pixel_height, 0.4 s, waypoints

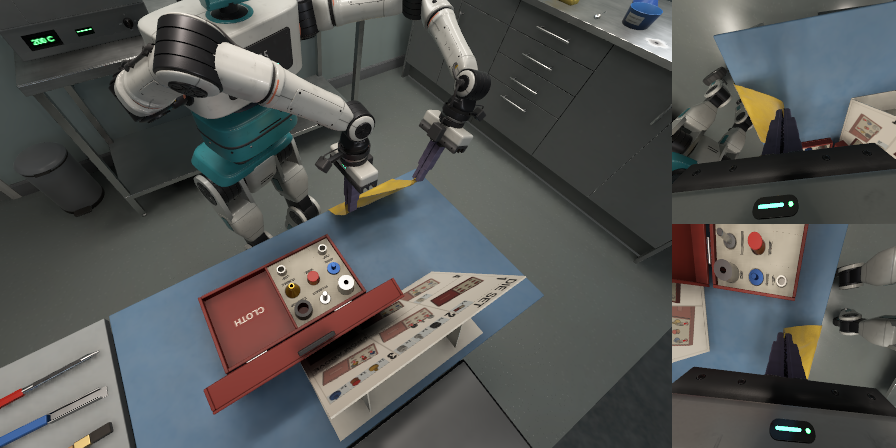R 52 649 490, 2 100 -5, -52 5 85, 2. L 248 645 593, -27 94 -22, 52 -5 -85, 2. Base. Camera 783, 2 83 55, 100 -2 0

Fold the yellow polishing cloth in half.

R367231115495500497498 L436200116495499497498 B500500500
